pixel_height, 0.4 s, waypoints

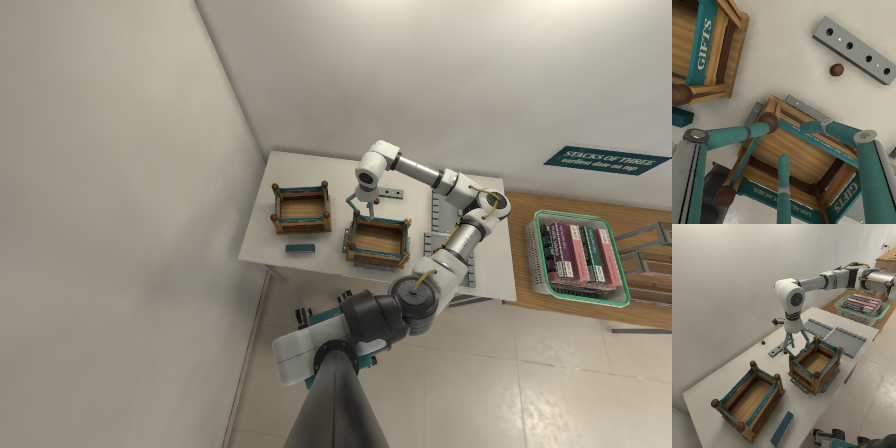R 110 946 450, 2 100 -1, 99 -2 -15, 46, tips 0 -29 199, 26 15 200, -25 14 199. Base. Camera 1134, 0 92 38, 100 0 0

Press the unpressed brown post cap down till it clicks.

R363212170500500500501t500499501i500500500m500500500 B500500500
